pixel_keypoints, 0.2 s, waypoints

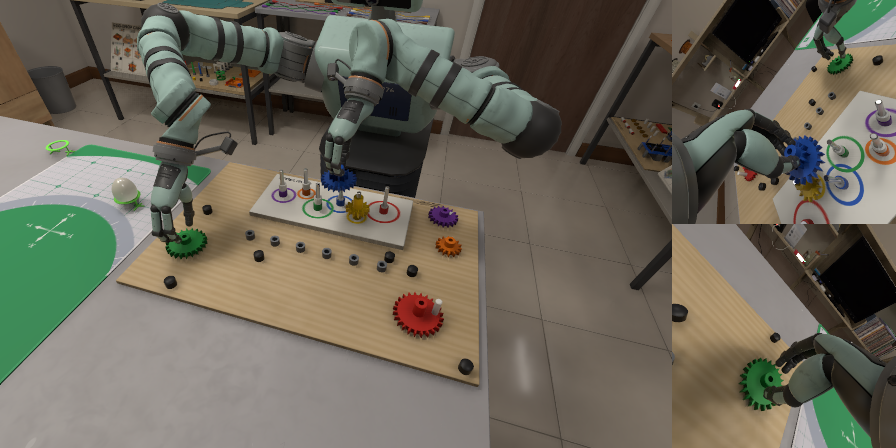R -271 8 621, -3 74 67, -29 64 -71, 30, tips 13 18 105, 20 61 105, 6 60 105. L 7 -103 630, -4 74 67, 42 -59 69, 10, tips 13 -28 104, 21 -52 106, 5 -50 105. Base. Camera 482, 3 -74 -67

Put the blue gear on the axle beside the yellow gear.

R325420500t500500500i500500500m500500500 L509307540508398530503406543t501488496i499506498m500505498
